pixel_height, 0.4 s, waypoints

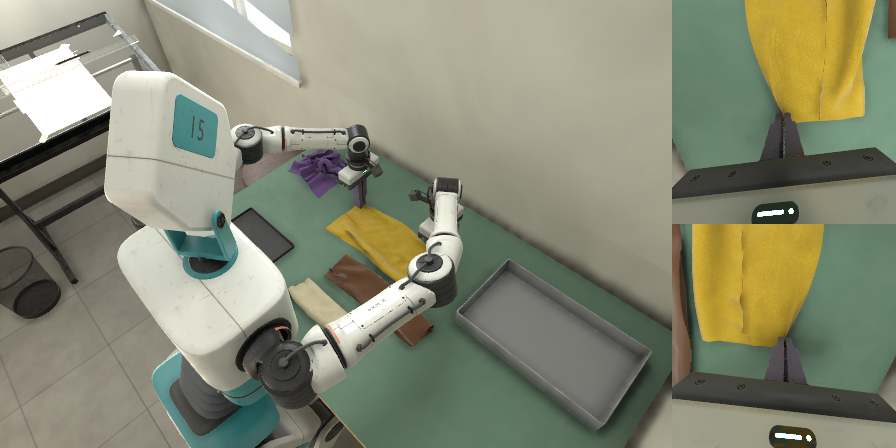R 210 1011 733, 0 100 0, 73 0 68, 3. L 3 1011 948, 0 100 0, -71 0 -71, 4. Base. Camera 1025, -6 76 65, 100 7 0

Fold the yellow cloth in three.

R435253013500500500497 L360202013500500500497 B500500500
